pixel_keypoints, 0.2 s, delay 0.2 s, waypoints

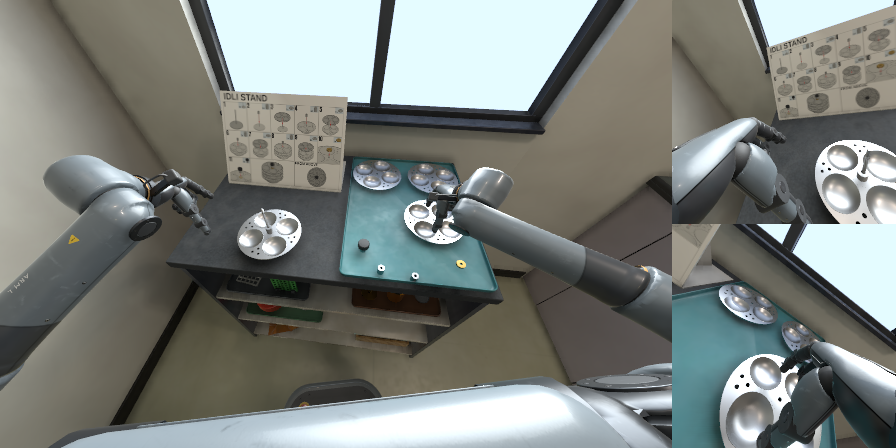R 291 -29 664, -5 63 78, 17 -76 63, 58, tips 18 -6 123, 28 92 125, 6 44 75, -13 40 67. L -313 -29 536, 29 54 79, 37 70 -61, 70, tips 17 13 122, 29 -104 124, 6 -43 75, -13 -40 66. Base. Head -5 50. Camera 545, 0 -64 -77

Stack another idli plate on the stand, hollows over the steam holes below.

R657437511628498499622465513t499493499i501513498m500500499r500500499 L373401556410476542408438547t500500500i500498499m500500500r500500500 B500500499
